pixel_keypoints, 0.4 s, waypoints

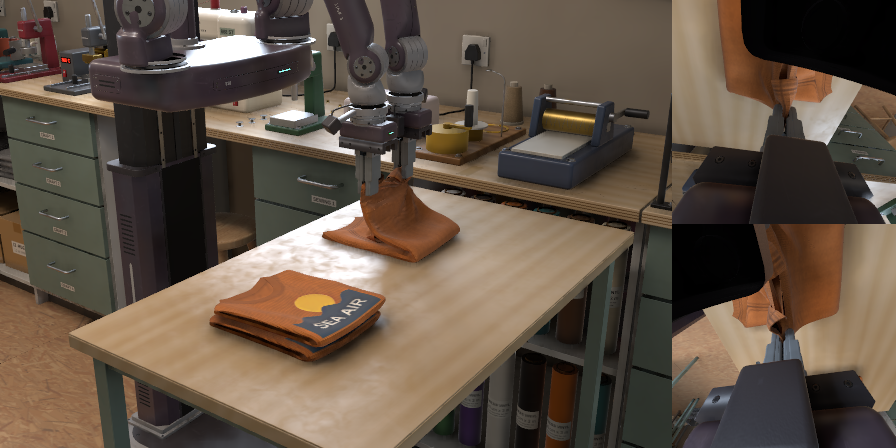R 58 -67 1491, 1 94 35, 80 20 -56, 6. L 131 -104 1591, 1 93 36, -80 -21 56, 7. Base. Camera 578, -1 -94 -35

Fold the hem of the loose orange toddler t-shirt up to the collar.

R523360510519454509528457511 L560340510554428508563430510 B500500500
